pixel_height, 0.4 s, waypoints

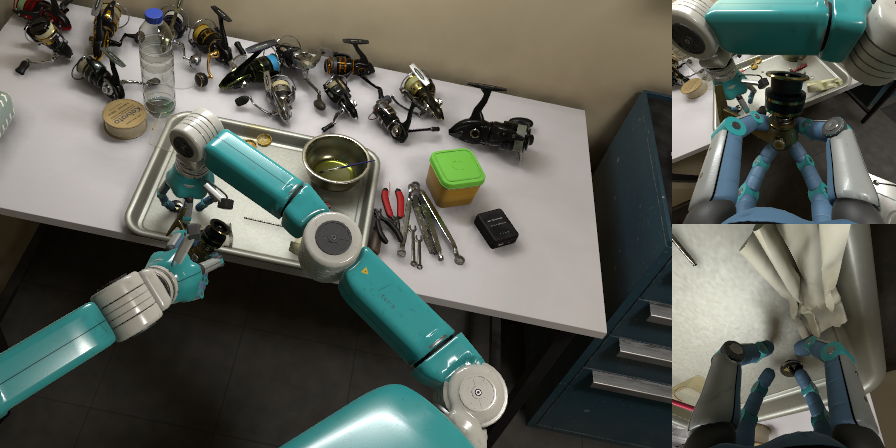R -142 1076 908, -12 99 11, -99 -11 -11, 37, tips 0 -24 123, 24 0 123, 0 27 124, -24 0 123. L -89 925 674, 33 54 77, 89 -46 -5, 28, tips 0 23 123, 25 0 123, 0 -19 121, -17 0 121. Camera 1097, 10 77 64, 99 -13 0

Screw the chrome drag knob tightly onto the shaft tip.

R187199034511500493497t500499500i500500500m500497499r500500500 L198259173500500500485t501482491i472501485m507516493r507501497
